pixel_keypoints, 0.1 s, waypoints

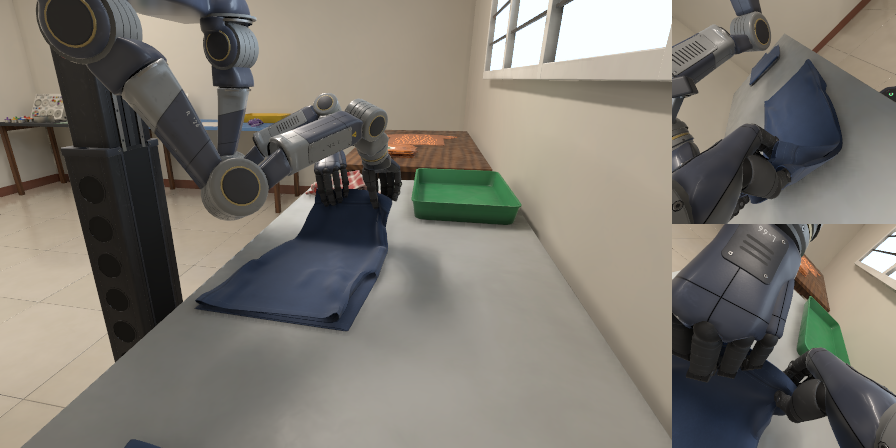R 97 -50 943, 9 94 33, 32 -34 88, 2, tips 17 42 122, 21 59 125, 4 59 125, -12 55 122, -28 57 109. L -16 -61 975, 15 94 31, 12 -33 94, 1, tips 15 -43 122, 21 -59 125, 4 -60 125, -12 -56 122, -28 -58 110. Base. Camera 386, -1 -94 -35

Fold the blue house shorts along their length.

R536388483537465488539462481t501512495i499490496m501495498r500498500l500500500 L483385484491456481491458488t502489495i499510496m500504499r500502500l500501500 B500500500
